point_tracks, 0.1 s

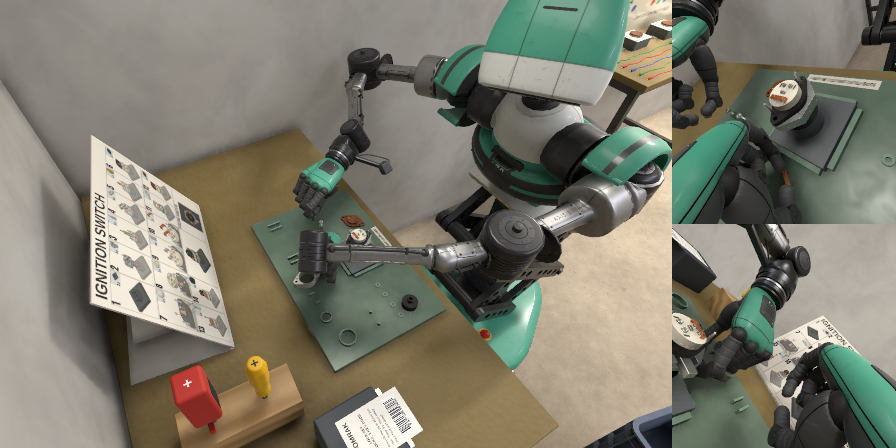R -61 -15 896, -45 84 31, -30 18 -94, 3, tips 18 34 107, 18 60 108, 7 44 74, -10 40 66, -21 39 59. L -6 101 881, 6 68 73, -5 74 -67, 7, tips 17 -31 107, 18 -62 108, 7 -44 64, -10 -42 58, -21 -41 52. Base. Camera 745, 0 -67 -74
0: (331.7, 169.3, 0.859)
1: (309.7, 215.6, 0.906)
2: (305.9, 217.3, 0.885)
3: (0.018, 0.034, 0.107)
4: (0.018, 0.060, 0.108)
5: (0.007, 0.044, 0.074)
6: (-0.010, 0.040, 0.066)
7: (-0.021, 0.039, 0.059)
10: (327.9, 233.0, 0.793)
11: (331.8, 273.8, 0.872)
12: (332.5, 263.9, 0.890)
13: (0.017, -0.031, 0.107)
14: (0.018, -0.062, 0.108)
15: (0.007, -0.044, 0.064)
16: (-0.010, -0.042, 0.058)
17: (-0.021, -0.041, 0.052)
base: (0.000, 0.000, 0.000)

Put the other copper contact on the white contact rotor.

0: (331.7, 169.2, 0.859)
1: (309.7, 215.6, 0.906)
2: (306.0, 217.2, 0.885)
5: (0.007, 0.043, 0.074)
7: (-0.022, 0.039, 0.059)
10: (328.3, 231.4, 0.789)
11: (332.2, 271.2, 0.871)
12: (332.7, 263.8, 0.884)
13: (0.017, -0.035, 0.105)
14: (0.018, -0.058, 0.106)
15: (0.007, -0.045, 0.064)
16: (-0.011, -0.042, 0.057)
